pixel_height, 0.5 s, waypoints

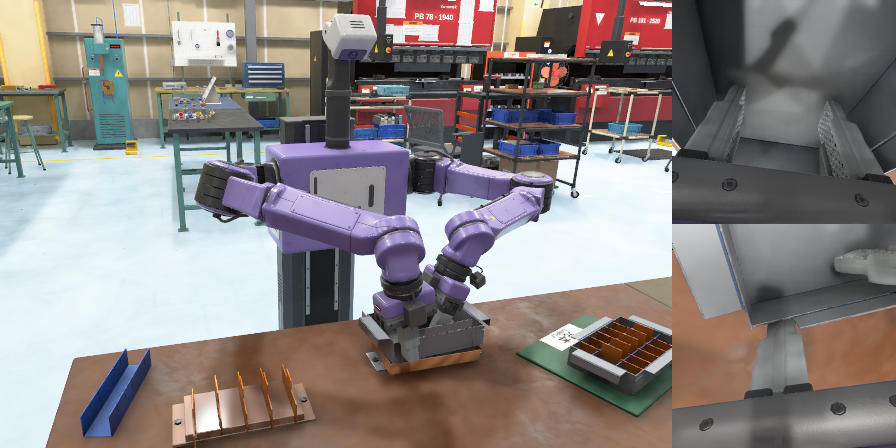R 137 497 781, 16 99 6, 92 -17 36, 0. L 172 512 878, -40 90 -15, 35 0 -94, 62. Base. Camera 560, 1 32 95, 100 -2 0

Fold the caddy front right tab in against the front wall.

R389323106501501500500 L419338032500500499501 B500500500
